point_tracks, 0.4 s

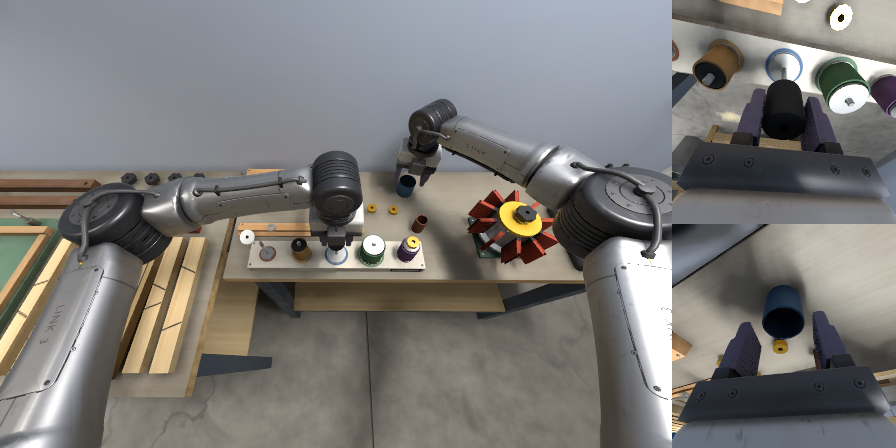R 203 -131 667, 0 49 87, 96 23 -13, 58. L 1 25 516, 0 49 87, 100 0 0, 39. Base. Head 0 61. Camera 1450, 0 -49 -87
0: (423.2, 140.6, 0.563)
1: (395.0, 172.1, 0.672)
2: (423.6, 178.0, 0.663)
10: (335.3, 203.2, 0.411)
11: (349.3, 235.0, 0.515)
12: (321.3, 234.8, 0.516)
base: (0.000, 0.000, 0.000)
head: (0.000, 1.061)

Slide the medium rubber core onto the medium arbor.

0: (423.1, 140.5, 0.563)
1: (394.9, 172.0, 0.672)
2: (423.6, 177.9, 0.662)
10: (335.4, 205.4, 0.416)
11: (348.2, 236.4, 0.520)
12: (322.5, 236.2, 0.521)
